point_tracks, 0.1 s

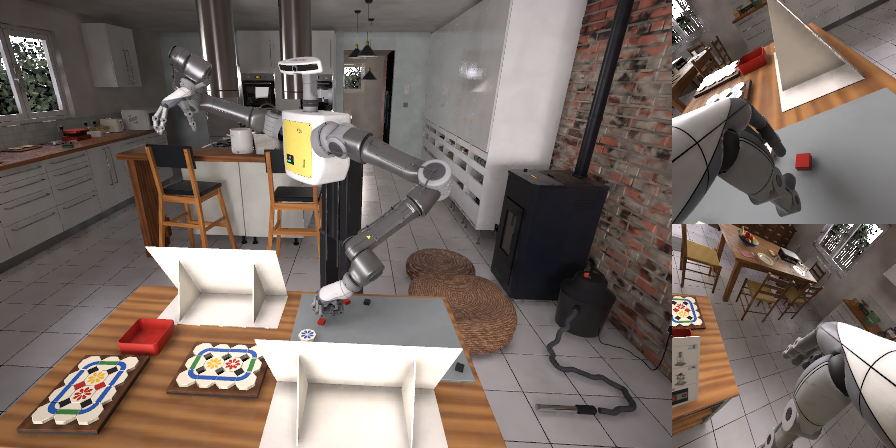R -573 -343 1299, -1 93 37, -80 22 -56, 104, tips 9 -10 133, 25 112 135, 7 113 135, -11 113 131. L -26 293 1162, -7 86 51, 99 0 13, 12, tips 16 -31 122, 18 -71 124, 7 -47 80, -11 -43 71. Base. Camera 1609, 1 -93 -37
0: (171.7, 93.4, 1.254)
1: (194.5, 127.3, 1.333)
2: (158.8, 129.8, 1.264)
3: (0.009, -0.010, 0.133)
4: (0.025, 0.112, 0.135)
5: (0.007, 0.113, 0.135)
6: (-0.011, 0.113, 0.131)
10: (329.0, 284.9, 1.100)
11: (331.8, 313.1, 1.164)
12: (322.0, 313.4, 1.160)
13: (0.016, -0.031, 0.122)
14: (0.018, -0.071, 0.124)
15: (0.007, -0.047, 0.080)
16: (-0.011, -0.043, 0.071)
base: (0.000, 0.000, 0.000)

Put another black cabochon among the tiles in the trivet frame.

0: (171.8, 93.3, 1.254)
1: (194.6, 127.3, 1.333)
2: (158.9, 129.7, 1.264)
10: (341.0, 279.2, 1.134)
11: (343.9, 306.8, 1.197)
12: (334.2, 306.6, 1.196)
13: (0.016, -0.030, 0.122)
